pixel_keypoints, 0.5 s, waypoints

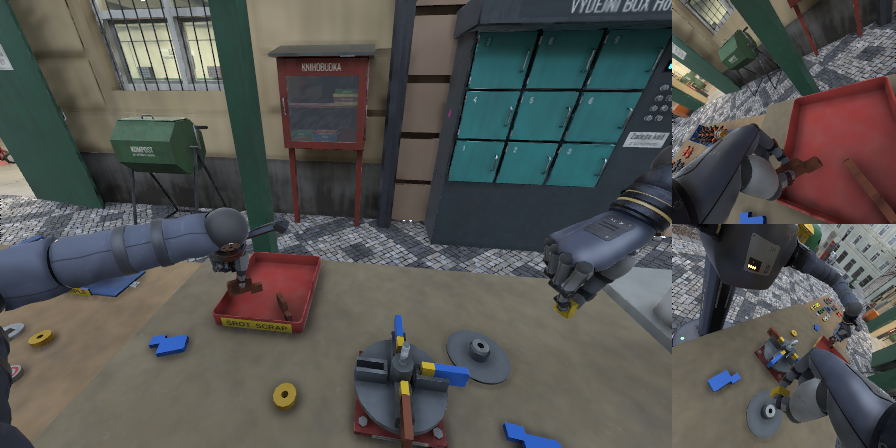R 349 116 387, 1 88 48, -98 9 -16, 0, tips 15 38 124, 16 58 125, 6 45 63, -10 42 56, -22 42 51. L -226 133 621, -1 88 47, 48 42 -77, 0, tips 15 -37 124, 17 -58 125, 6 -45 63, -10 -43 55, -22 -42 51. Base. Camera 1341, 0 -88 -48

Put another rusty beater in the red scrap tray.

R773511499737614500726617500t503526489i505475488m500500500r500500500l501499500 L399547551408609548406601547t505474489i504526487m500500500r500500500l500500500 B500500500
